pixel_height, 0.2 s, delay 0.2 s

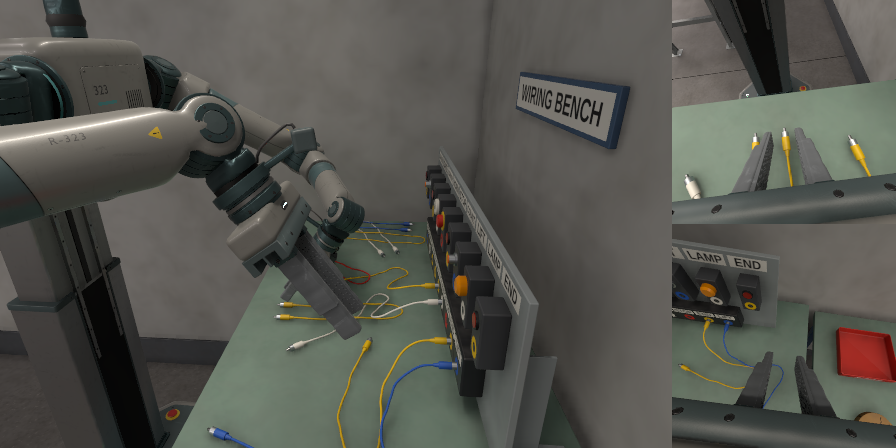R 5 286 407, 57 82 -6, -11 0 -99, 34. L -141 556 900, -59 81 5, 8 0 100, 34. Base. Camera 607, -1 38 92, 100 3 0

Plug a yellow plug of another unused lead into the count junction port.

R348313320500500500500 L288301018500500500500 B500500500
